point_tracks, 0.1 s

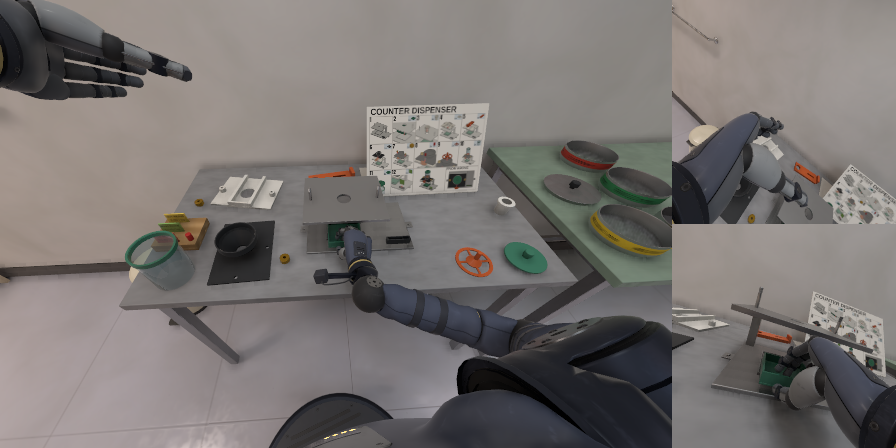R 12 55 677, -31 9 95, 16 -98 14, 16, tips 15 31 124, 24 62 126, 6 62 126, -10 40 66, -21 39 60. L -216 -189 279, 55 -21 81, 79 43 -43, 96, tips 15 12 123, 21 -106 124, 4 -106 125, -13 -107 122, -28 -104 102. Base. Head -21 47. Camera 567, 0 -68 -73
0: (355.4, 241.6, 0.563)
1: (338.2, 248.3, 0.675)
2: (340.2, 235.9, 0.680)
3: (0.015, 0.031, 0.124)
4: (0.024, 0.062, 0.126)
5: (0.006, 0.062, 0.126)
6: (-0.010, 0.040, 0.066)
7: (-0.021, 0.039, 0.060)
10: (-29.3, 11.0, 0.182)
11: (177.7, 70.9, 0.254)
12: (132.5, 56.9, 0.304)
13: (0.015, 0.012, 0.123)
14: (0.021, -0.106, 0.124)
15: (0.004, -0.106, 0.125)
16: (-0.013, -0.107, 0.122)
17: (-0.028, -0.104, 0.102)
base: (0.000, 0.000, 0.000)
head: (-0.362, 0.818)

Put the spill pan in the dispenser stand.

0: (357.9, 242.8, 0.568)
1: (337.9, 247.2, 0.677)
2: (340.6, 235.2, 0.682)
3: (0.015, 0.032, 0.124)
6: (-0.010, 0.040, 0.065)
7: (-0.022, 0.039, 0.059)
10: (-29.7, 11.0, 0.182)
11: (177.5, 71.0, 0.254)
12: (132.4, 57.0, 0.304)
